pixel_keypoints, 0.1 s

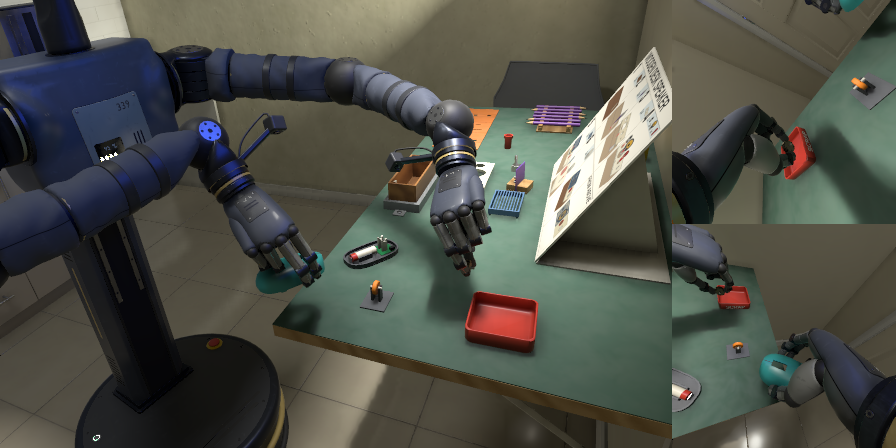R -53 61 727, 36 73 58, 49 38 -78, 49, tips 16 15 124, 25 77 125, 7 79 125, -10 43 56, -22 42 51. L 188 56 713, 36 93 10, 45 -27 85, 8, tips 15 -30 124, 15 -62 125, 7 -45 63, -10 -42 56, -22 -42 51. Camera 491, -9 -87 -49

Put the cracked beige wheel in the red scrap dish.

R427468500455548492471572508t504550480i497474493m498473491r500499500l500500500 L621463450654579450653587457t501487497i502512496m500500500r500500500l501501501
